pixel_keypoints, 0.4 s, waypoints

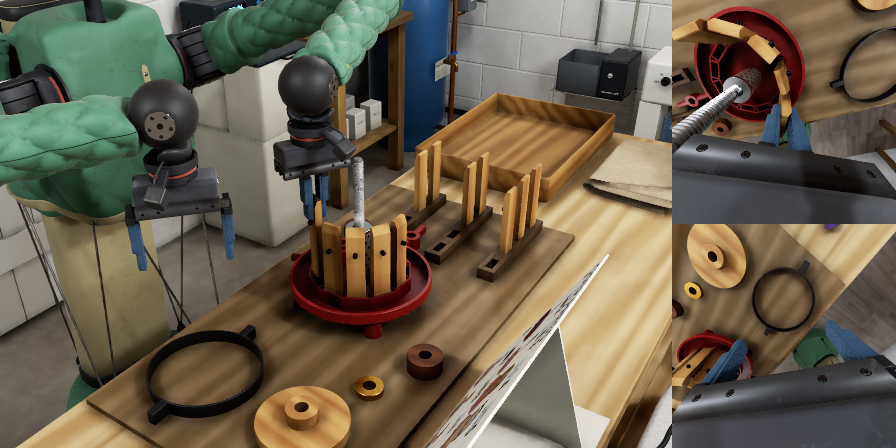R -210 43 1027, 4 87 49, -98 13 -15, 110. L -34 -23 1185, 4 87 49, -91 23 -34, 11. Camera 1629, -3 -87 -49

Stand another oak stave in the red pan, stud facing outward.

R337429499395535499302553499 L474381502472484503484480500
